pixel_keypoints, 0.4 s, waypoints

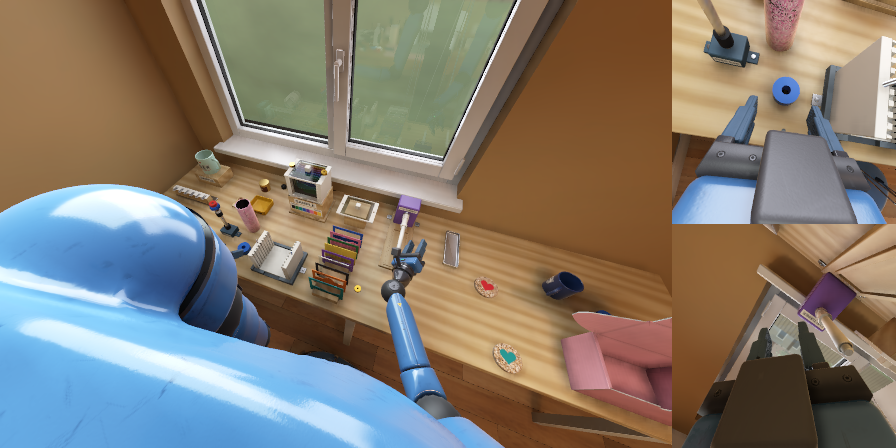R 302 75 833, 55 -62 56, -63 14 77, 40. L -413 103 883, 21 -4 98, 95 25 -20, 72. Base. Camera 842, 0 -61 -79

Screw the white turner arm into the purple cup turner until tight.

R569571507581526503574537507 L372545500 B500499500
